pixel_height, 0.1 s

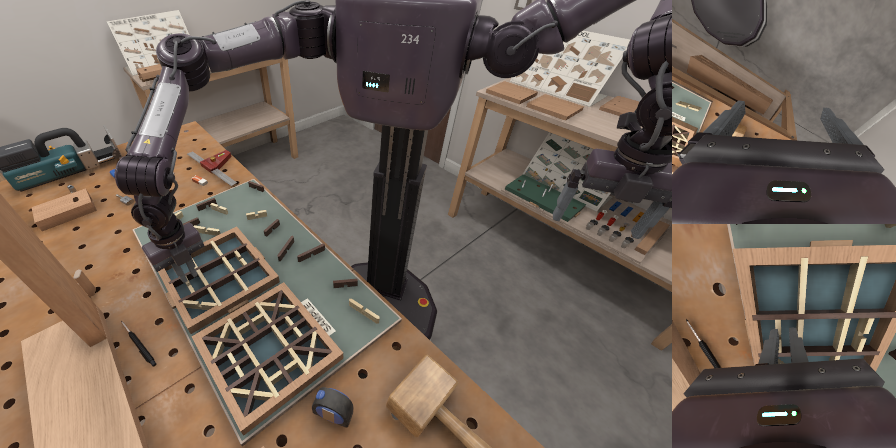R -368 644 525, 0 100 1, 74 0 67, 14. L 443 412 441, 0 100 0, 92 0 -38, 110. Base. Camera 702, -1 68 73, 100 2 0

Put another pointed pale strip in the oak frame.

R189260064500486500506 L597220290 B500500500
